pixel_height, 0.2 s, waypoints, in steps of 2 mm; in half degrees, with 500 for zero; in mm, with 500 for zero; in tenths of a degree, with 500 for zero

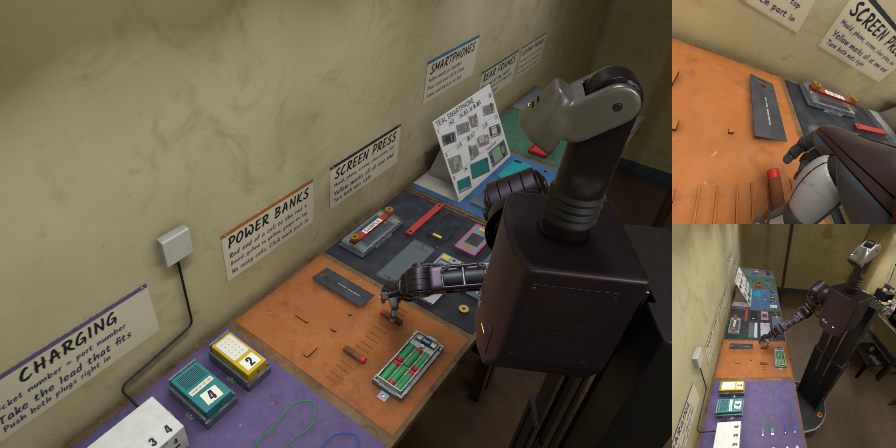R 152 1008 924, -12 99 -8, -23 6 97, 40, tips 12 4 105, 12 75 105, 6 37 62, -8 34 55, -18 34 49. Base. Camera 1885, 1 62 79, 100 -2 0

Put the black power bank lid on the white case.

R368295435497544509501t500500499i500500500m500500500r500500500l500500500 B500500500
